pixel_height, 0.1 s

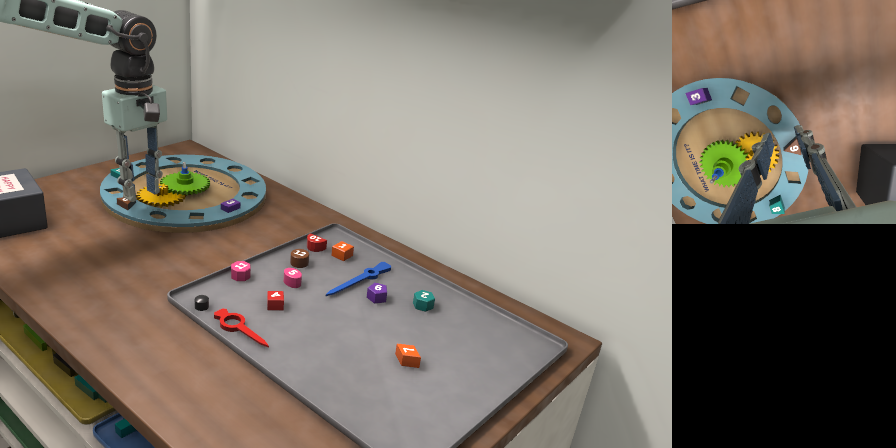R -320 567 1184, 2 100 -1, -65 0 -76, 39. Base. Camera 639, 4 46 89, 100 -8 0

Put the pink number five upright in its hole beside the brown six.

R160189079500502500496 B500500500
